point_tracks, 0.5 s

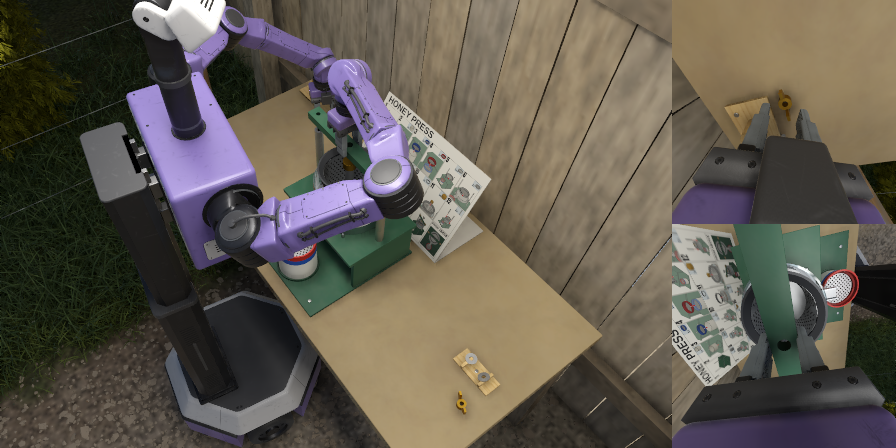R 33 -190 1405, 2 59 81, -82 47 -33, 36. L -36 -370 1931, 1 60 80, -98 16 -11, 40. Base. Camera 1394, -1 -59 -80
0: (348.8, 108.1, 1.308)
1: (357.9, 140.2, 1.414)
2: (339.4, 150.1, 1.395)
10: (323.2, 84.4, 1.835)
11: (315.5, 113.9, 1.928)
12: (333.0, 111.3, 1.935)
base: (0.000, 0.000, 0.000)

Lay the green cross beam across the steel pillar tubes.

0: (345.6, 114.8, 1.317)
1: (354.7, 145.9, 1.422)
2: (339.7, 154.4, 1.408)
10: (323.0, 84.3, 1.834)
11: (315.3, 113.8, 1.928)
12: (332.8, 111.3, 1.934)
